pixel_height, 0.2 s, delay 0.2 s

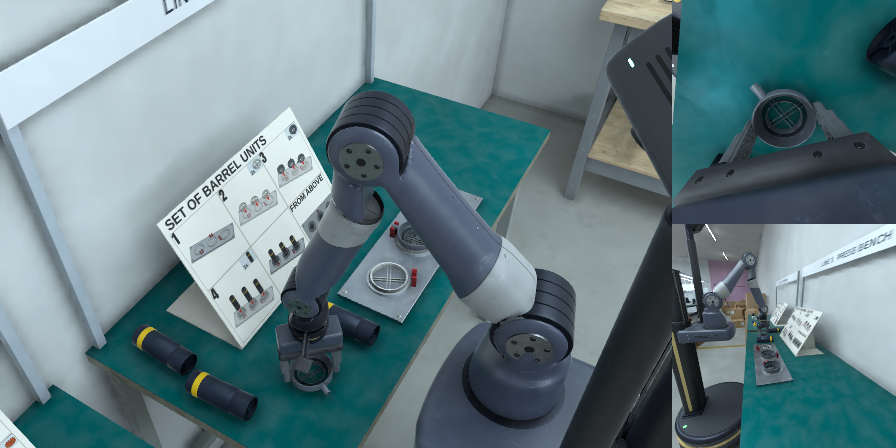R -57 1049 709, 0 100 0, -98 0 -22, 81. Base. Camera 1069, -1 69 72, 100 1 0

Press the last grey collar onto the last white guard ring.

R320343062500487500489 B500500500
